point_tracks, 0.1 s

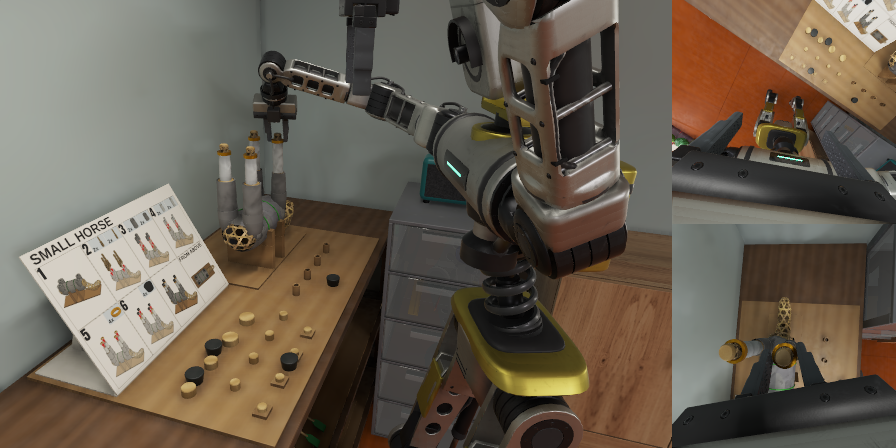R -162 -243 1287, -3 67 74, 100 3 1, 34. L 27 -186 596, -3 92 40, -5 -40 91, 110. Base. Camera 648, 3 -92 -40
0: (273.7, 97.7, 1.198)
1: (266.9, 135.1, 1.286)
2: (286.2, 135.8, 1.287)
10: (361.3, -27.8, 0.548)
11: (352.0, 72.7, 0.655)
12: (361.1, 84.4, 0.536)
base: (0.000, 0.000, 0.000)

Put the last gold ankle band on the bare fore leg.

0: (273.3, 97.7, 1.198)
1: (264.0, 135.1, 1.287)
2: (289.1, 135.8, 1.287)
10: (361.2, -27.7, 0.548)
11: (351.9, 72.7, 0.655)
12: (361.0, 84.4, 0.536)
